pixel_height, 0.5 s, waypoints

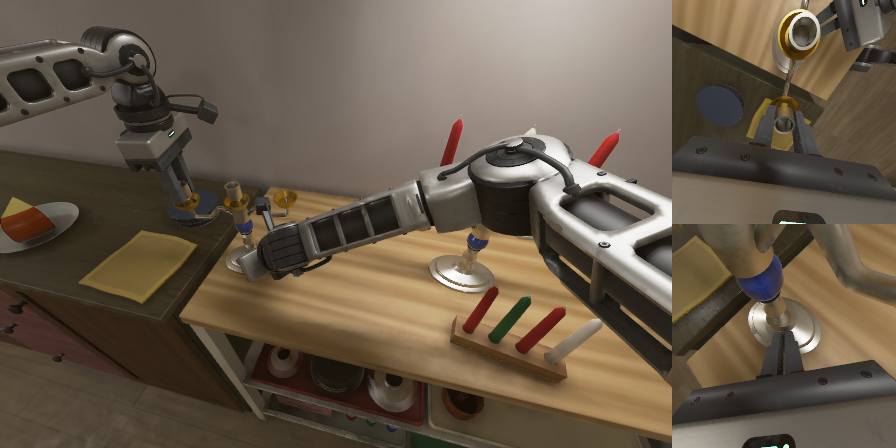R -159 448 377, -45 74 51, 75 0 66, 5. L -275 288 401, 0 100 0, -1 0 -100, 24. Base. Head -5 43. Camera 480, 0 68 74, 100 0 0

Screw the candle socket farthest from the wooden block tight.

R260260027499500499503 L181190192500624500490 E502500
